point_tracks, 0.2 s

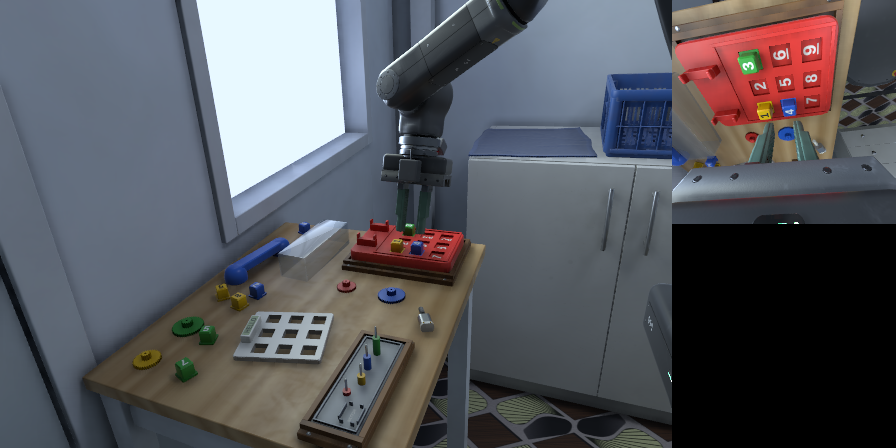R 130 3 841, -9 99 12, 87 13 -47, 25. Camera 430, -8 -92 -39
0: (417.1, 155.6, 0.827)
1: (397.8, 223.2, 0.852)
2: (422.2, 226.6, 0.831)

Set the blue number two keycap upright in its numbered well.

0: (398.6, 155.5, 0.803)
1: (375.4, 221.8, 0.843)
2: (397.7, 228.8, 0.812)
